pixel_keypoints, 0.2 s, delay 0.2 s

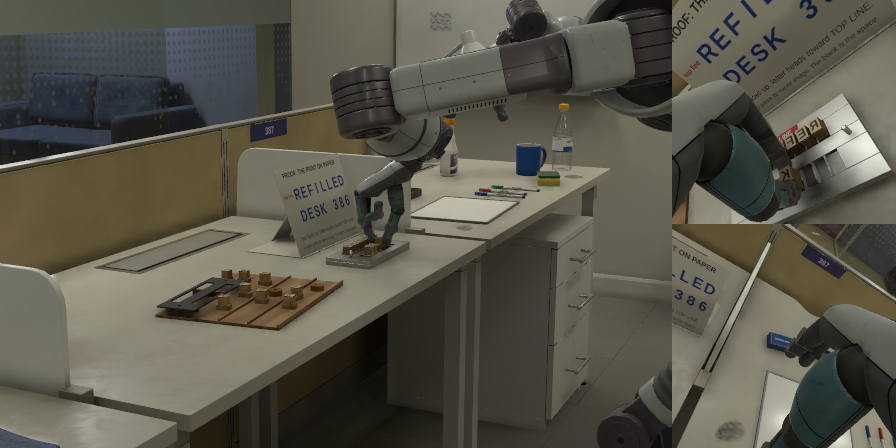R 333 -265 2579, 0 98 20, -81 -12 58, 119, tips 21 -14 152, 30 130 154, 6 130 155. L 93 26 2370, -1 100 2, 94 1 -35, 4, tips 22 -40 153, 24 -73 155, 9 -56 79. Base. Camera 555, 0 -98 -20

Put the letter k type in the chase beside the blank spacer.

R638257500i500500500 L543438492544520499537519498t501487496i502514495m500501501 B500500500
